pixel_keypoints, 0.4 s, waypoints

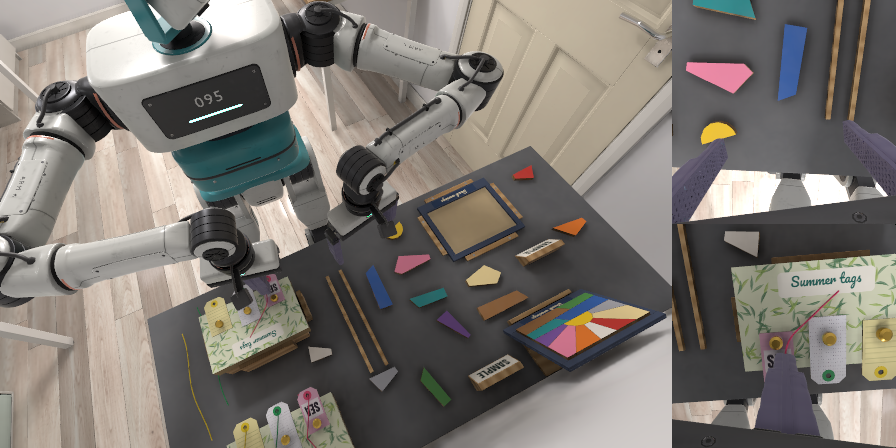R -151 134 712, 9 46 88, -97 22 -2, 0. L 62 37 758, 9 47 88, -80 55 -22, 128. Base. Camera 1598, -9 -47 -88

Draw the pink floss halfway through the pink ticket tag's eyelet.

R412560537434587531425590531 L525484500 B500500500
